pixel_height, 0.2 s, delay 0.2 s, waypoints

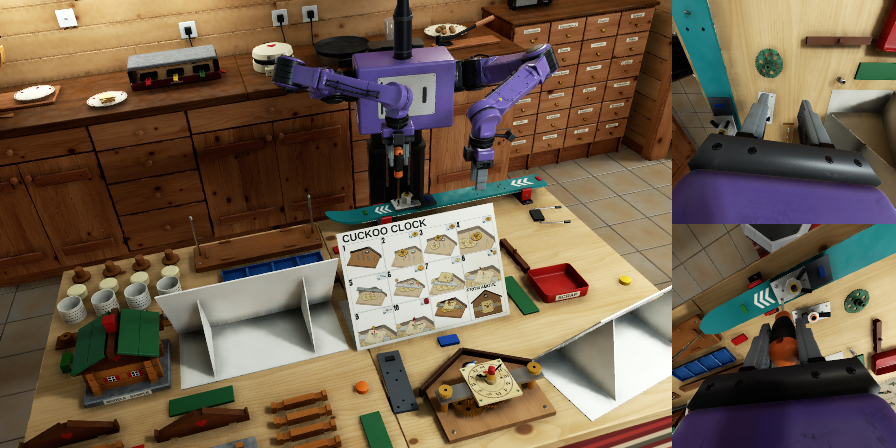R 139 842 1546, 3 100 2, 100 -3 1, 33. L 363 867 1436, 0 100 1, 7 1 -100, 42. Base. Camera 1078, -4 57 82, 100 6 0

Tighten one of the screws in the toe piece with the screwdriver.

R397162229501549501467 L477181211500500502500 B500500500
